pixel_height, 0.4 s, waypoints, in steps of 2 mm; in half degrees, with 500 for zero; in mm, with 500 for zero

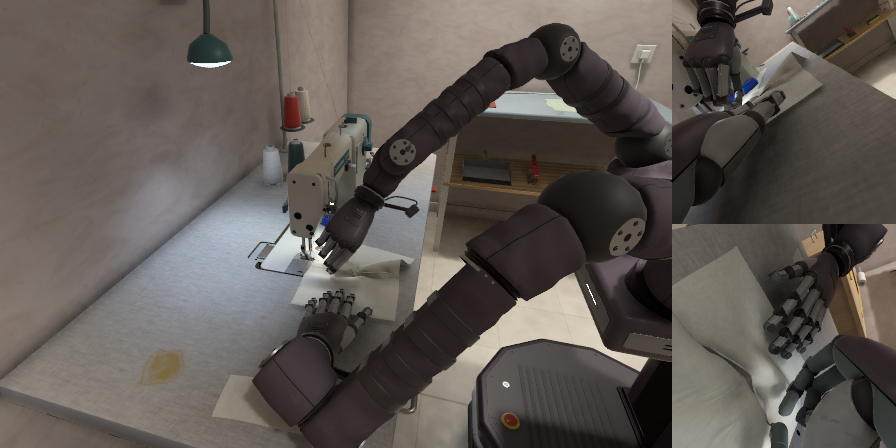R -8 487 650, -45 88 15, -32 0 -95, 0, tips 17 31 121, 17 54 123, 7 35 80, -8 32 70, -22 32 63. L 4 552 456, 10 95 30, -15 31 -94, 32, tips 61 -118 83, 27 -159 110, 4 -171 116, -18 -161 111, -41 -136 96. Camera 1261, 0 51 86, 100 0 0

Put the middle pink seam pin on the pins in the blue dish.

R330267384499500500500t500501500i500499500m500501500r500500500l500501500 L338364351495500500485t500500500i500500500m499514514r501502503l500500500
